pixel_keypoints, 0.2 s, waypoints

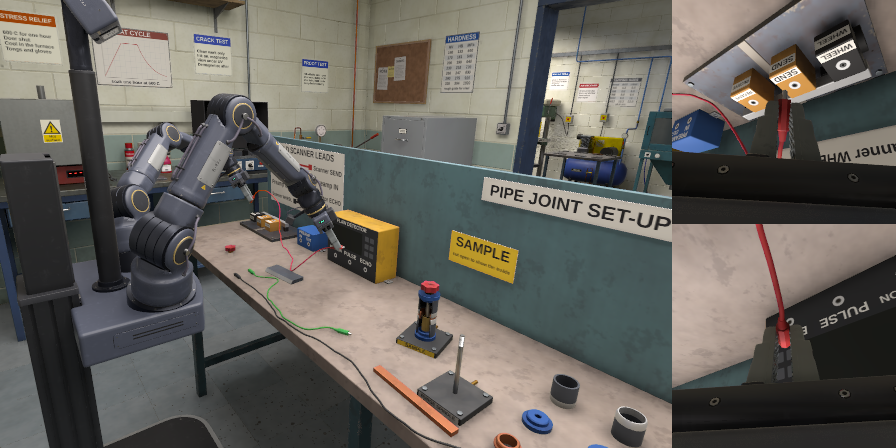R 2 65 1285, 47 82 32, -13 -29 95, 10. L -378 -115 1797, 48 85 23, 4 -29 96, 10. Base. Camera 1401, 3 -96 -28

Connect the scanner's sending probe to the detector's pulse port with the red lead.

R478492505497538517495536508 L401429502419459499418460506 B500500500
